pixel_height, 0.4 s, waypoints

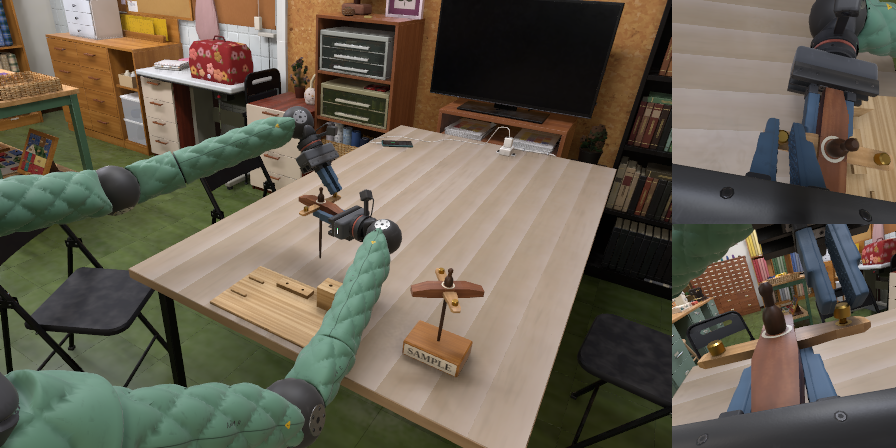R -17 582 1157, -74 2 67, 67 0 74, 30. L 15 536 1202, 51 74 -44, -67 2 -75, 12. Base. Camera 764, 2 47 88, 100 -3 0

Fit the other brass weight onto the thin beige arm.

R321210182500500500470 L334189223500500500488 B500500500
